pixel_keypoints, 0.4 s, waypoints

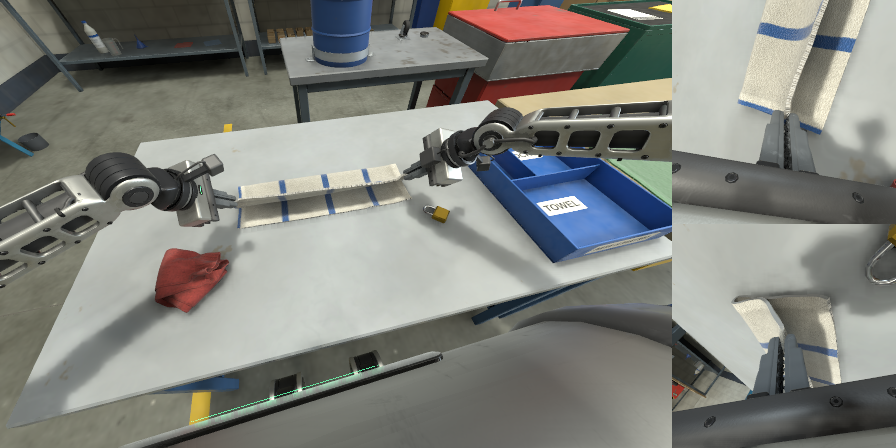R 187 -126 567, -43 15 89, 10 99 -12, 4. L -241 -51 510, 23 3 97, 27 96 -10, 3. Base. Head -14 54. Camera 456, 0 -59 -81

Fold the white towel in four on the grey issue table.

R612427536571444529572452532 L357489546401500537398481536
